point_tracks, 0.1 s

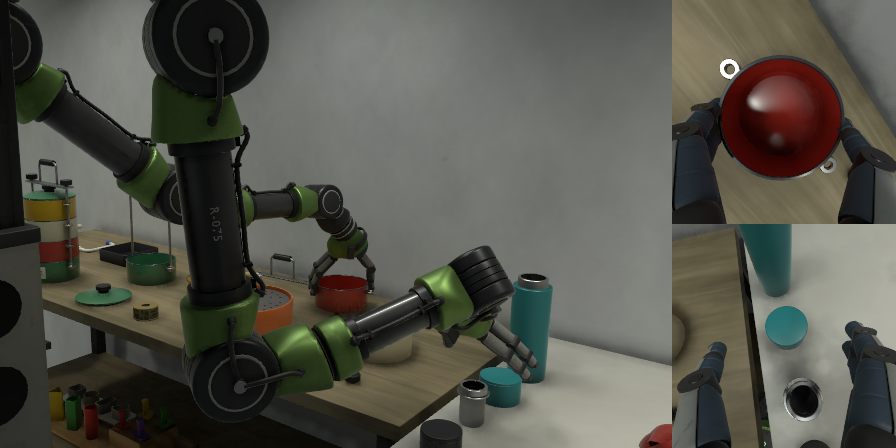R 240 207 1115, 45 63 63, 72 16 -68, 126, tips 0 -75 146, 12 74 147, -12 74 147. L 15 141 1597, -9 85 52, 98 -2 21, 118, tips 0 67 146, 12 -69 146, -12 -68 147. Base. Camera 1322, 2 -98 -21
0: (459.6, 310.5, 1.040)
1: (447.3, 339.7, 1.164)
2: (526.4, 365.8, 1.065)
3: (0.000, -0.075, 0.146)
4: (0.012, 0.074, 0.147)
5: (-0.012, 0.074, 0.147)
10: (346.9, 240.8, 1.535)
11: (370.8, 283.5, 1.611)
12: (311.8, 285.8, 1.583)
13: (0.000, 0.067, 0.146)
14: (0.012, -0.069, 0.146)
15: (-0.012, -0.068, 0.147)
base: (0.000, 0.000, 0.000)

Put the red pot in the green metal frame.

0: (459.5, 310.3, 1.039)
1: (447.2, 339.6, 1.164)
2: (526.3, 365.7, 1.065)
10: (345.6, 221.2, 1.527)
11: (366.7, 265.0, 1.603)
12: (313.7, 266.9, 1.577)
13: (0.000, 0.051, 0.149)
14: (0.012, -0.053, 0.150)
15: (-0.012, -0.053, 0.150)
